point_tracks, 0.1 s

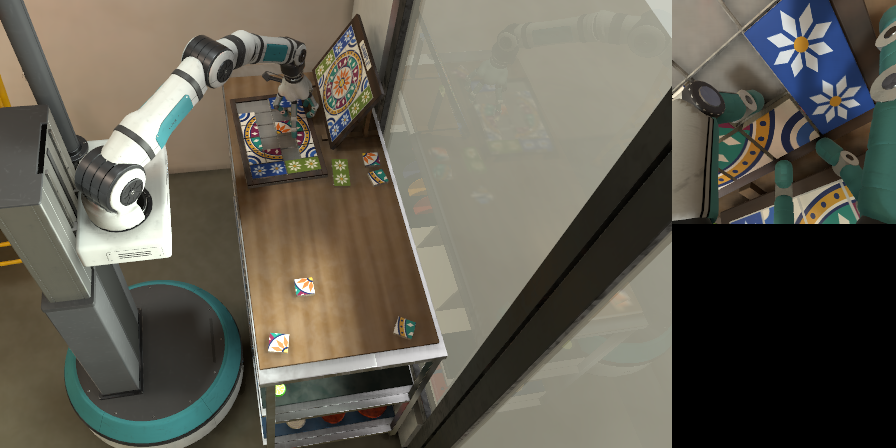R -125 -368 2024, 2 53 85, 97 -22 12, 64, tips 0 -41 147, 103 -33 137, 23 32 147, -23 32 147, -103 -33 138. Base. Camera 1539, 9 -55 -83
0: (293.8, 83.0, 1.922)
1: (283.9, 112.1, 2.019)
2: (309.0, 107.0, 2.029)
3: (0.000, -0.041, 0.147)
4: (0.103, -0.033, 0.137)
5: (0.023, 0.032, 0.147)
6: (-0.023, 0.032, 0.147)
7: (-0.103, -0.033, 0.138)
base: (0.000, 0.000, 0.000)

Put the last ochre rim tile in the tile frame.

0: (293.7, 82.3, 1.919)
1: (283.7, 111.5, 2.016)
2: (309.1, 106.3, 2.026)
3: (0.000, -0.042, 0.147)
7: (-0.103, -0.033, 0.137)
